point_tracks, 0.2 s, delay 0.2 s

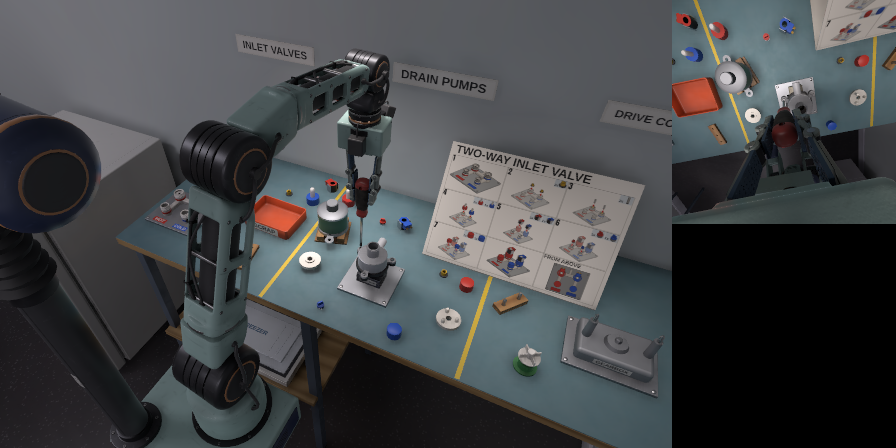R 60 -70 994, 2 74 67, 91 26 -31, 31. Base. Camera 868, -2 -74 -68
0: (363.2, 145.5, 0.913)
1: (351.6, 189.0, 1.002)
2: (372.9, 194.4, 0.986)
base: (0.000, 0.000, 0.000)

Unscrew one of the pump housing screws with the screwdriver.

0: (363.3, 145.4, 0.914)
1: (358.4, 190.4, 0.998)
2: (366.3, 193.2, 0.990)
